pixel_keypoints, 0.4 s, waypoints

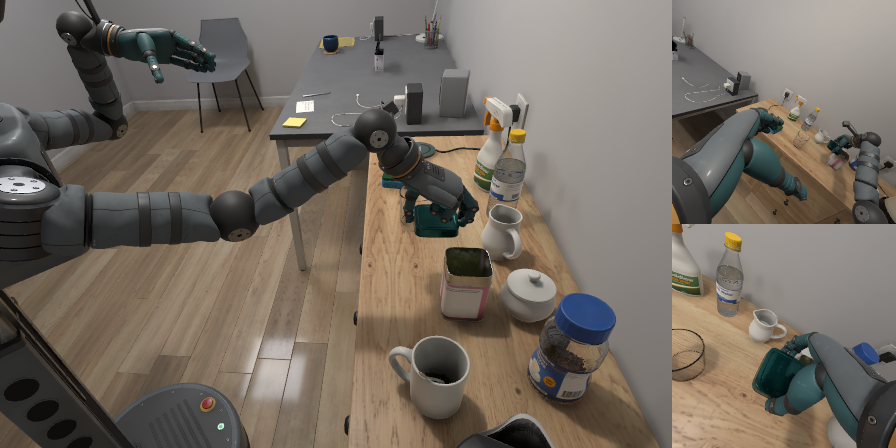R 179 -13 718, 9 68 73, 99 1 -13, 77, tips 15 2 124, 24 94 126, 6 95 125, -10 43 56, -22 42 51. L -295 -307 776, 70 69 -18, -66 54 -52, 96, tips 15 12 123, 21 -106 124, 4 -106 125, -13 -107 122, -28 -104 102. Camera 590, -7 -79 -61

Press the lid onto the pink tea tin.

R637441413601520424651522423t501512501i499492501m500495500r500500500l501499501 L312210499323281499374251499
